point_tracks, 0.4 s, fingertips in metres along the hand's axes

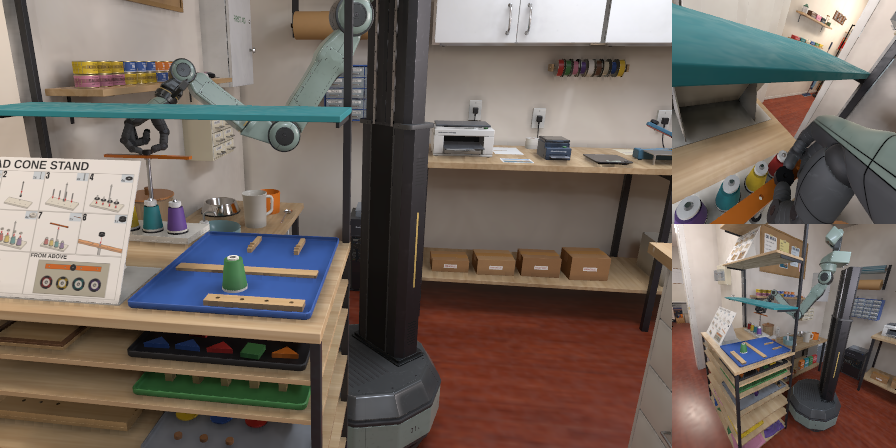R -528 -195 1417, 10 99 7, -92 12 -38, 9, tips 22 36 128, 24 76 130, 8 52 84, -14 48 74. Base. Camera 1327, 0 -95 -31
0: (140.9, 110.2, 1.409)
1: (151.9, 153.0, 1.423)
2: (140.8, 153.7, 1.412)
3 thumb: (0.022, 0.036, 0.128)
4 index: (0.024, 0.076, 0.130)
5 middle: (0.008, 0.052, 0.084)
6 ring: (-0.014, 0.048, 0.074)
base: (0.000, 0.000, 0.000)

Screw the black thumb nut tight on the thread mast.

0: (148.3, 110.5, 1.411)
1: (149.9, 153.9, 1.415)
2: (143.5, 153.6, 1.419)
3 thumb: (0.022, 0.039, 0.127)
4 index: (0.024, 0.070, 0.129)
5 middle: (0.008, 0.052, 0.077)
6 ring: (-0.014, 0.050, 0.069)
